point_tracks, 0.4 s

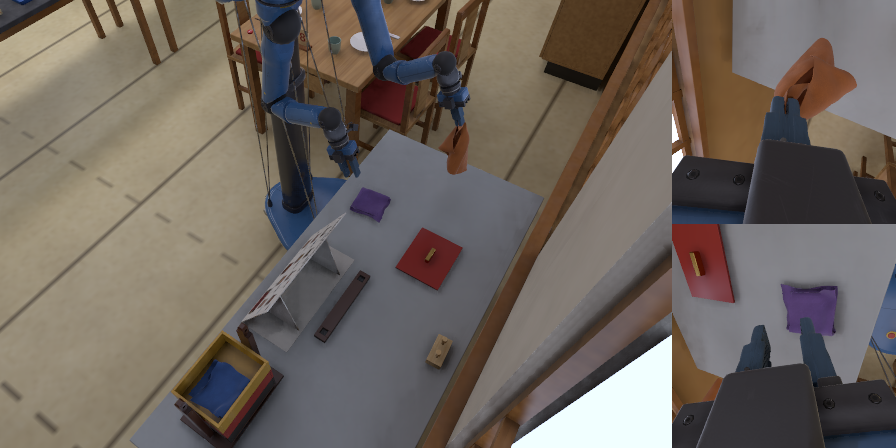R 56 -180 1695, 34 71 62, -84 -6 54, 32. L 434 -360 1695, 37 71 59, -75 -14 65, 2. Base. Camera 1531, 0 -58 -82
0: (339.5, 143.9, 1.621)
1: (357.4, 171.7, 1.681)
2: (344.5, 171.6, 1.709)
10: (450.8, 90.4, 1.623)
11: (455.8, 120.3, 1.702)
12: (461.6, 120.4, 1.687)
base: (0.000, 0.000, 0.000)

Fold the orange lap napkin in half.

10: (440.5, 82.4, 1.627)
11: (448.3, 112.8, 1.699)
12: (454.3, 112.3, 1.683)
